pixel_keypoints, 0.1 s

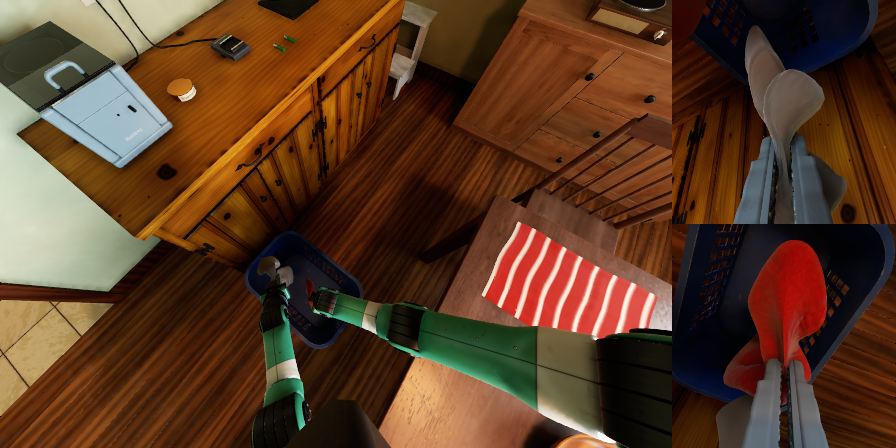R -74 281 838, -23 27 93, -32 89 -34, 5. L -216 195 807, -24 -22 95, -92 37 -15, 10. Base. Camera 1455, 0 -36 -93

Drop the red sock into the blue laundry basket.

R485612503481608500479613505 L439605500438581501442578499 B500500500
